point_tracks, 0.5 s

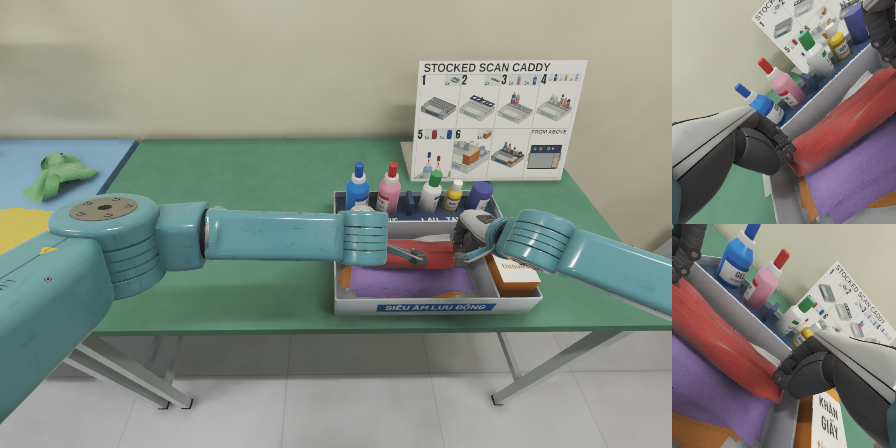R 252 53 626, 1 59 81, 2 -81 59, 0, tips 15 48 121, 20 54 125, 3 54 125. L 50 45 621, 0 58 81, -1 81 -58, 0, tips 15 -48 121, 23 -55 125, 4 -53 124. Base. Head 0 49. Camera 576, 0 -66 -75
0: (482.1, 212.6, 0.529)
1: (460.7, 253.5, 0.620)
2: (458.5, 245.0, 0.632)
3: (0.015, 0.048, 0.121)
4: (0.020, 0.054, 0.125)
5: (0.003, 0.054, 0.125)
10: (364.7, 208.6, 0.523)
11: (360.2, 250.0, 0.615)
12: (359.8, 241.5, 0.626)
13: (0.015, -0.048, 0.121)
14: (0.023, -0.055, 0.125)
15: (0.004, -0.053, 0.124)
base: (0.000, 0.000, 0.000)
head: (-0.001, 0.851)

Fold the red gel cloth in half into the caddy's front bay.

0: (481.8, 224.2, 0.530)
1: (460.8, 264.2, 0.619)
2: (458.6, 255.5, 0.631)
3: (0.019, 0.070, 0.109)
4: (0.019, 0.033, 0.115)
5: (0.005, 0.044, 0.120)
10: (364.4, 221.0, 0.529)
11: (360.1, 261.6, 0.619)
12: (359.8, 253.0, 0.631)
13: (0.019, -0.071, 0.108)
14: (0.020, -0.034, 0.115)
15: (0.005, -0.044, 0.120)
head: (-0.003, 0.851)
